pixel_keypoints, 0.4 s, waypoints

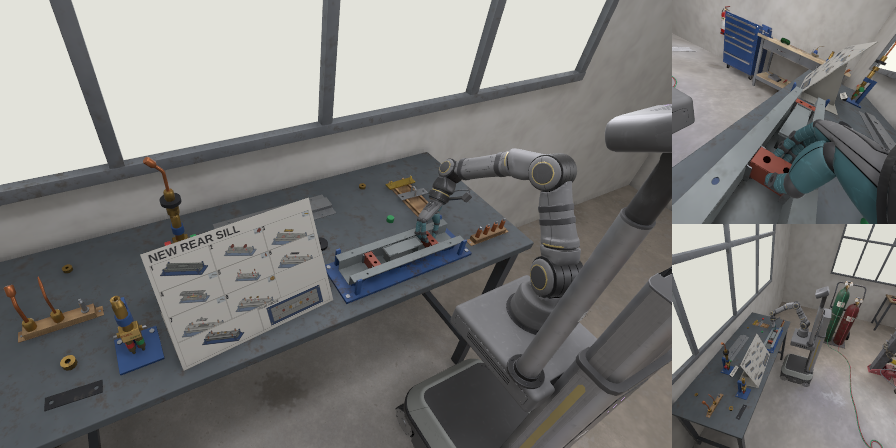R 290 42 1318, 11 92 37, -89 26 -38, 19, tips 12 22 104, 20 53 106, 5 53 105. Base. Camera 960, 7 -74 -67

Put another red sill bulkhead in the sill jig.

R590467502594519500588522504t502517495i499490497m500493497 B500500500
